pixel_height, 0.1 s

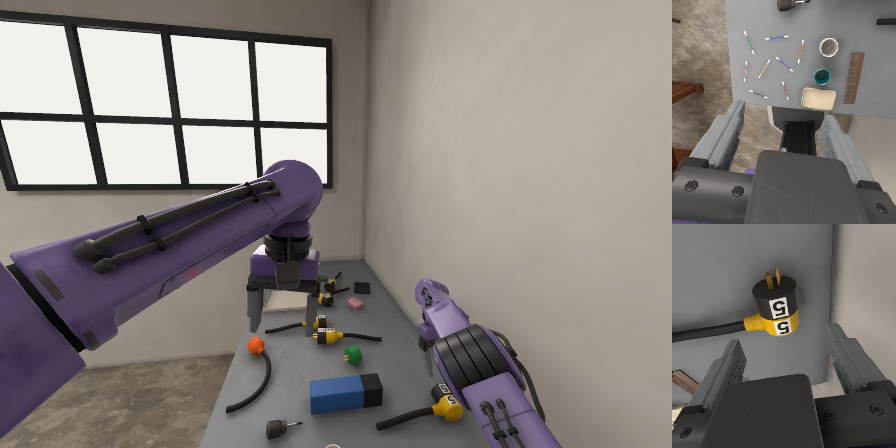R 310 528 548, 16 96 -23, 98 -13 15, 84. L -86 229 323, -11 99 6, 99 11 2, 76. Base. Camera 657, 0 20 98, 100 0 0

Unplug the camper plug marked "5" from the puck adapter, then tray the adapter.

R441367113500501499500 L282322428500501500499 B500500500
